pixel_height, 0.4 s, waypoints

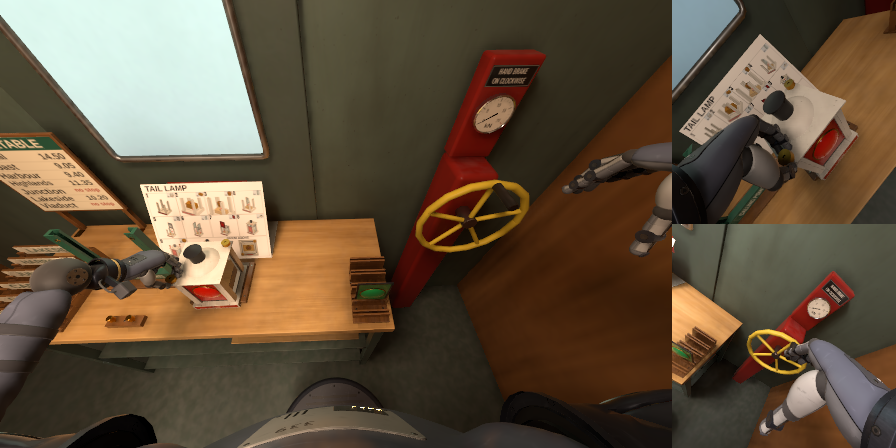R 387 236 221, 0 100 0, -5 0 100, 96, tips 15 -12 123, 21 106 124, 4 106 125, -13 107 122, -28 104 102. L -461 575 288, -1 100 0, -29 0 -96, 19, tips 17 -31 124, 23 -64 125, 6 -65 124, -10 -40 62, -21 -40 56. Base. Camera 769, 0 76 65, 100 0 0

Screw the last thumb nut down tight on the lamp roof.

R602212532500500500500t500500500i500500500 L170278193500603500485t499497499i500502500m500502500r500500498l500500499 B500500500
